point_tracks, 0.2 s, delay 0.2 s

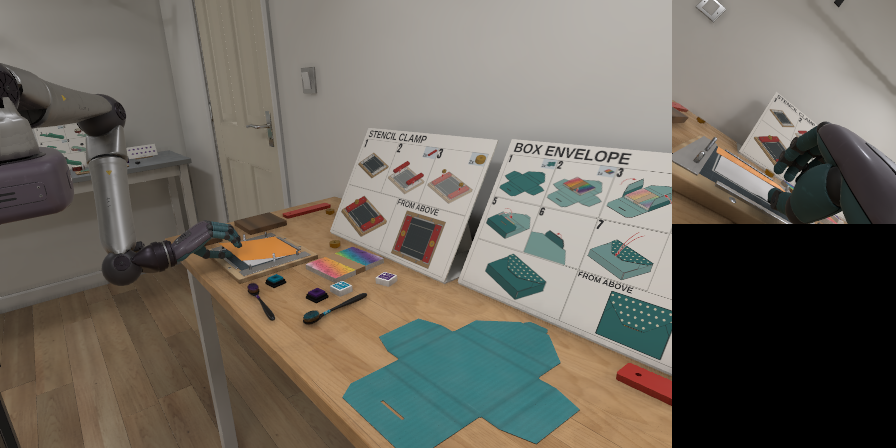R -247 55 1072, 74 35 57, 42 -91 1, 15, tips 15 31 124, 21 62 125, 4 61 125, -12 62 122, -28 64 109. Base. Camera 419, -8 -94 -32
0: (182.1, 228.9, 1.004)
1: (226.7, 253.2, 1.072)
2: (233.0, 239.5, 1.072)
3: (0.015, 0.031, 0.124)
4: (0.021, 0.062, 0.125)
5: (0.004, 0.061, 0.125)
6: (-0.012, 0.062, 0.122)
7: (-0.028, 0.064, 0.109)
base: (0.000, 0.000, 0.000)

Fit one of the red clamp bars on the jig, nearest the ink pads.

0: (176.7, 229.7, 0.998)
1: (221.8, 254.1, 1.066)
2: (228.2, 240.4, 1.066)
3: (0.015, 0.032, 0.124)
6: (-0.012, 0.062, 0.121)
